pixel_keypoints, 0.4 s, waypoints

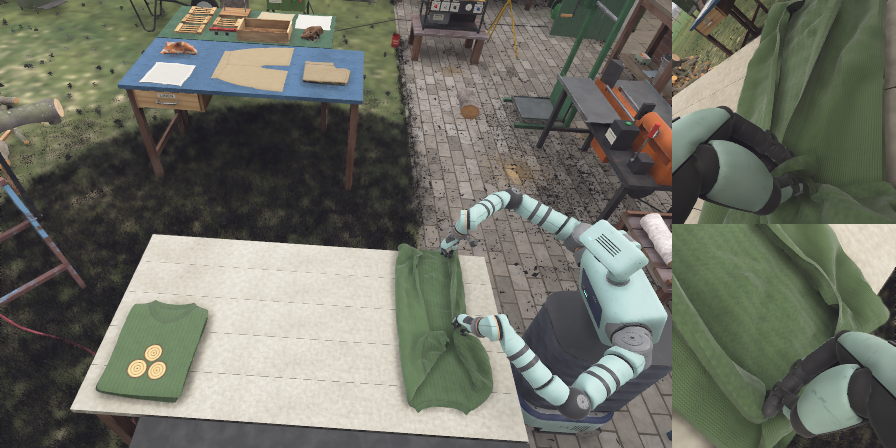R 473 128 1723, 36 64 68, -93 22 29, 0, tips 11 48 98, 17 34 99, 9 52 107. L 436 375 1467, -4 69 73, 62 59 -52, 0, tips 13 -38 103, 19 -48 105, 4 -44 105. Base. Camera 1372, 4 -68 -73

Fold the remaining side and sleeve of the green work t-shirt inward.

R602522508612547506607549506t507521484i499489492m496482490 L625635509618664509614659508t505466477i496528484m500512493 B500500500
